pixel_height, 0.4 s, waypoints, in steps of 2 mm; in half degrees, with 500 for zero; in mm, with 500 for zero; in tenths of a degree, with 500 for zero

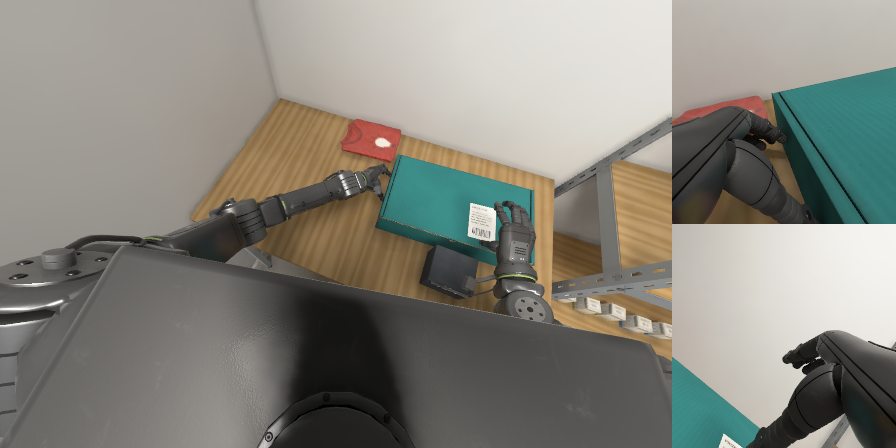R 360 474 210, 17 67 73, 15 -75 65, 81, tips 13 -11 103, 18 86 105, 3 90 105, -11 90 102, -24 88 86. L 166 641 430, 60 80 -3, -28 17 -95, 81, tips 12 11 103, 17 -81 106, 4 -90 105, -10 -90 102, -24 -88 86. Base. Camera 1491, 0 91 41, 100 0 0

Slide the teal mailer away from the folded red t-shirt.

R491223508t500500500i500504498m500500500r500500500l500500500 L396186425500503500499t502499500i501499499m500500500r500500500l500500500 B500500500
